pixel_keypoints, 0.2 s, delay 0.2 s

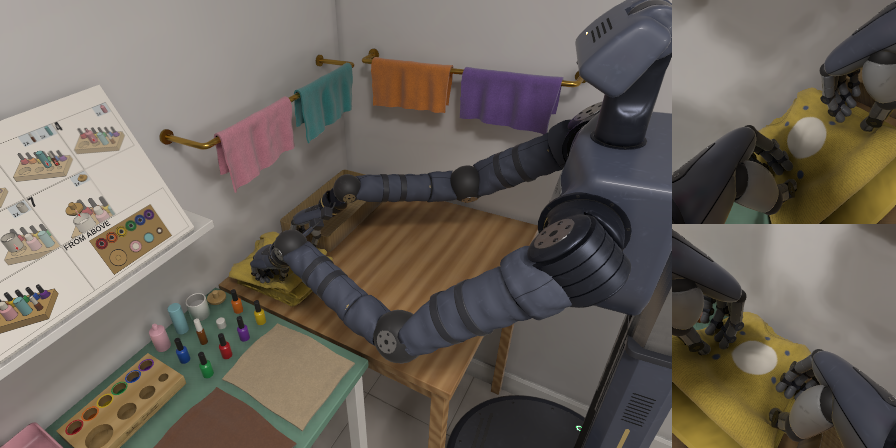R -87 63 1301, -7 86 50, -94 -22 25, 20, tips 15 29 124, 21 64 125, 4 64 125, -13 65 121, -27 67 109. L -150 132 1214, 9 70 71, 76 42 -50, 12, tips 16 -35 123, 21 -61 125, 4 -63 125, -13 -58 122, -28 -59 109. Base. Camera 858, -8 -81 -58

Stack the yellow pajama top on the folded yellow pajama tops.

R469475499478535496458528501t499486501i500505500m499507500r500505500l500505500 L432527498447579496437568500t499507501i500496500m500497500r500495500l500495500 B500500500
